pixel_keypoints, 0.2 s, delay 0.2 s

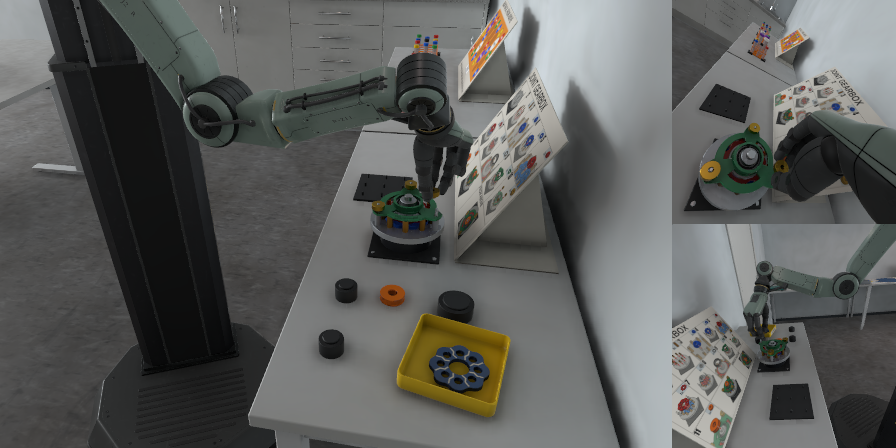R 179 -66 941, 1 84 55, 58 -45 68, 17, tips 20 39 148, 31 74 150, 8 75 149, -13 51 67. Base. Camera 603, -2 -84 -54

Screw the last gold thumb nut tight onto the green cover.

R606368504598461508602454498t502514496i499493498m500493497r500499500 B500500500
